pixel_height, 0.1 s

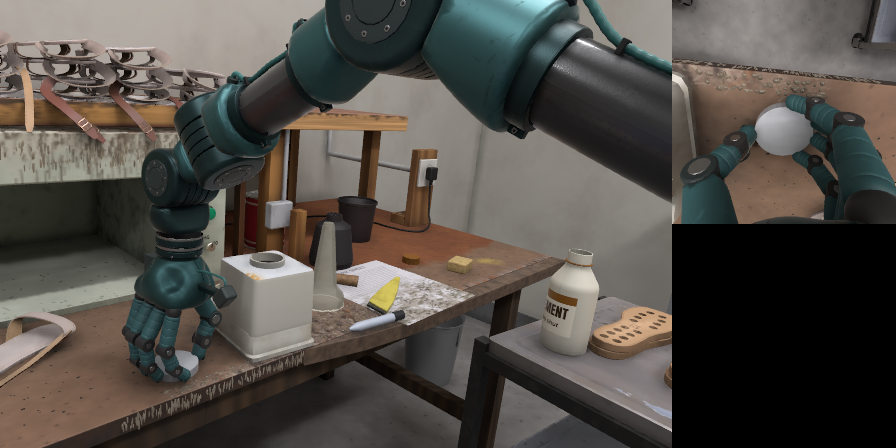R -190 363 637, -2 100 -3, -62 -3 -78, 55, tips 0 -38 144, 35 10 146, 12 35 147, -12 36 147, -35 17 146. Camera 383, 2 24 97, 100 -8 0

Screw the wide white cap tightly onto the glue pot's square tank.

R175351028500496500485t500531491i500488495m500485497r500485497l500487496
